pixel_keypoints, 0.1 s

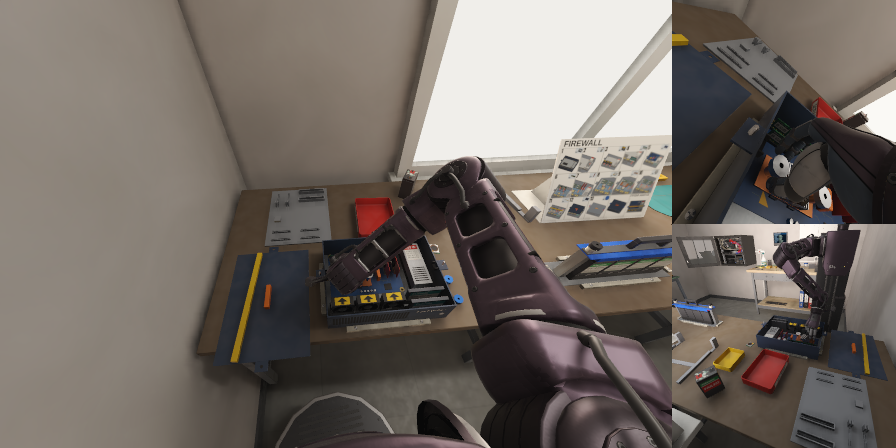R 11 150 670, 1 67 74, 3 -74 67, 28, tips 12 19 104, 21 60 106, 5 59 105, -9 35 49, -18 35 44. Base. Head -12 48. Camera 659, 0 -67 -74

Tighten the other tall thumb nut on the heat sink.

R504540501507586503500566499t500501500i499500500m500501500r500499505l500499502 B500500500
